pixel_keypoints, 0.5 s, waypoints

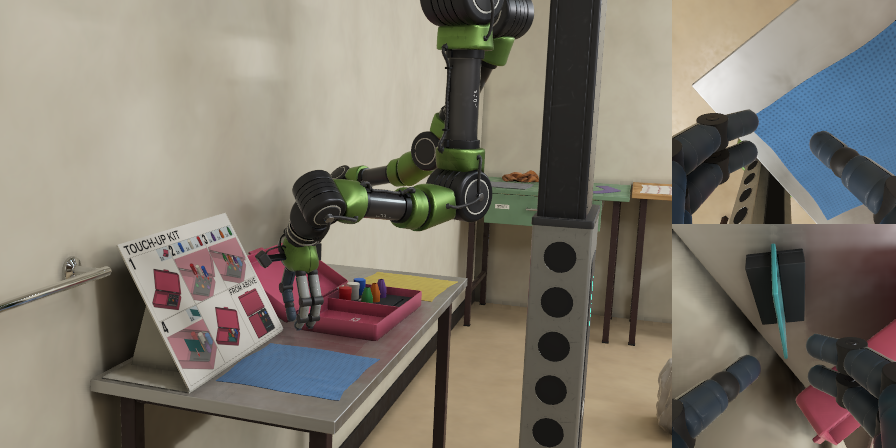R -110 66 2303, -35 87 -34, 82 11 -56, 30, tips 0 -24 145, 12 23 147, -12 23 147. L -68 166 1466, -2 98 17, -49 -16 86, 34, tips 0 26 146, 12 -25 147, -12 -25 147. Base. Camera 1418, 2 -99 -17

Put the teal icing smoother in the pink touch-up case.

R475505504454558503465561505t500500500i500500500m500500500 L462539500455631499467641502t500500500i500501500m500501500 B500500500
